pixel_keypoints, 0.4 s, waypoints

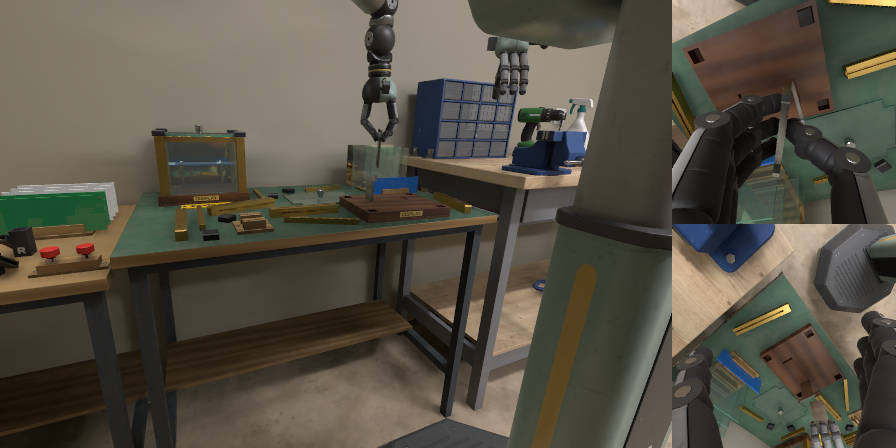R 455 -360 904, -2 96 28, -16 28 -95, 126, tips 0 -75 145, 23 74 147, 0 74 147, -23 74 147. L 118 -243 914, 3 95 30, -100 3 2, 0, tips 0 8 144, 23 -8 146, 0 -9 146, -23 -8 146. Base. Camera 1027, 3 -96 -29

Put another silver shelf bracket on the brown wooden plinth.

R673227500 L566310560563376557568376562t500473483i500516492m500517492r500515493 B500500500
